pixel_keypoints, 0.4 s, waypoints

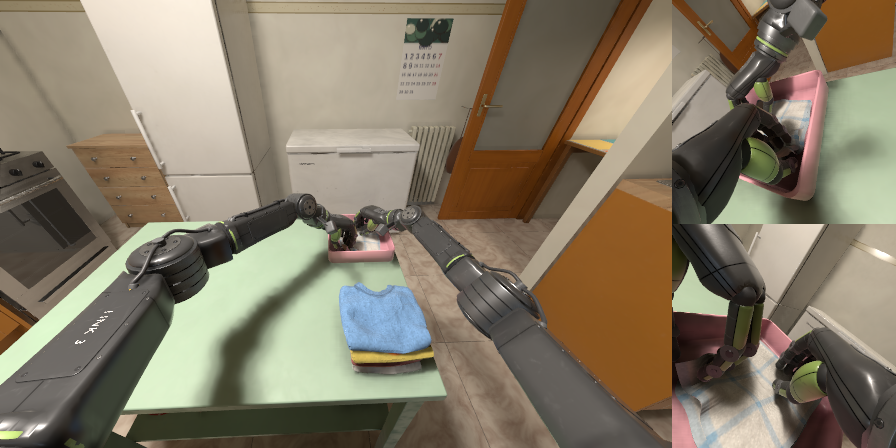R 84 19 797, -36 55 75, -52 -79 34, 13, tips 13 33 125, 21 61 125, 4 60 126, -12 62 122, -27 63 110. L 30 71 711, 14 80 58, -79 44 -42, 22, tips 15 -28 124, 21 -65 125, 4 -65 125, -13 -65 122, -27 -66 110. Base. Camera 1309, 0 -81 -58

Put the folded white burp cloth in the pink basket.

R539477503526515501520501505t500493501i500500499m500500500r500500500l500501500 L501479476502531481510523475t500499500i500500500m500500500r500500500l500500500 B500500500
